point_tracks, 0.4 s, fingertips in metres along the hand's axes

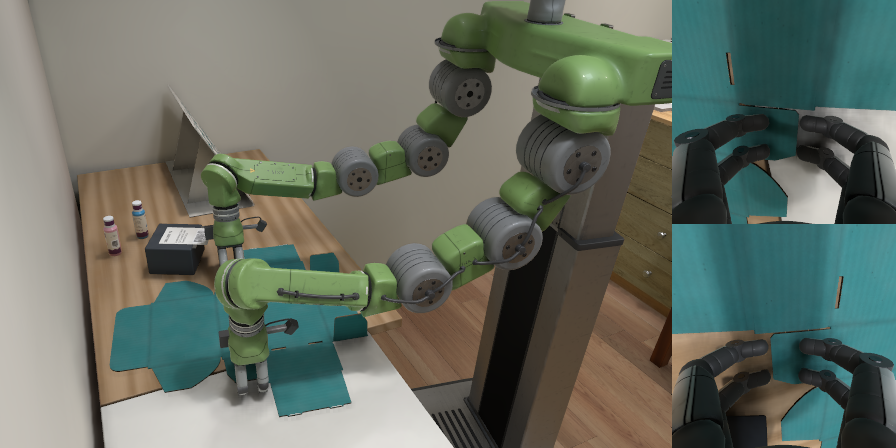R -248 127 1312, 3 94 33, 26 31 -91, 30, tips 18 -23 130, 18 23 131, -18 23 131, -18 -23 130. L -164 286 1040, -7 76 65, 25 64 -72, 30, tips 18 23 130, 18 -23 131, -18 -23 131, -18 22 130. Base. Camera 773, 2 -87 -50
0: (227.0, 228.9, 1.272)
1: (230.7, 271.8, 1.334)
2: (232.5, 280.2, 1.289)
3 thumb: (0.018, -0.023, 0.130)
4 index: (0.018, 0.023, 0.131)
5 middle: (-0.018, 0.023, 0.131)
6 ring: (-0.018, -0.023, 0.130)
10: (246.5, 333.9, 0.962)
11: (250.3, 384.8, 1.022)
12: (246.8, 362.6, 1.058)
13 thumb: (0.018, 0.023, 0.130)
14 index: (0.018, -0.023, 0.131)
15 middle: (-0.018, -0.023, 0.131)
16 ring: (-0.018, 0.022, 0.130)
base: (0.000, 0.000, 0.000)

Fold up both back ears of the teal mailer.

0: (226.8, 227.3, 1.253)
1: (230.9, 271.8, 1.311)
2: (232.4, 278.5, 1.275)
10: (244.7, 323.6, 0.968)
11: (248.5, 372.6, 1.031)
12: (245.7, 355.1, 1.060)
13 thumb: (0.018, 0.023, 0.131)
14 index: (0.018, -0.022, 0.131)
15 middle: (-0.018, -0.022, 0.131)
16 ring: (-0.018, 0.023, 0.130)
